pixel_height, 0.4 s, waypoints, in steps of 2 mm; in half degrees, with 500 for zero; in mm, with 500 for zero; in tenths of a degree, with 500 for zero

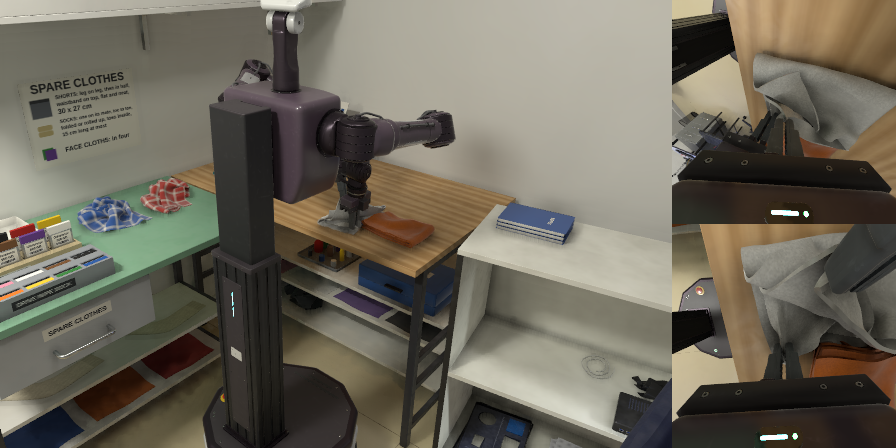R 75 833 1726, -5 99 10, 64 -4 77, 4. L 43 760 1812, 19 87 -46, 60 27 75, 3. Base. Camera 1661, 1 43 90, 100 -2 0

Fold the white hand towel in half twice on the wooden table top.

R352224414500500500514 L343195450500500500503 B500500500
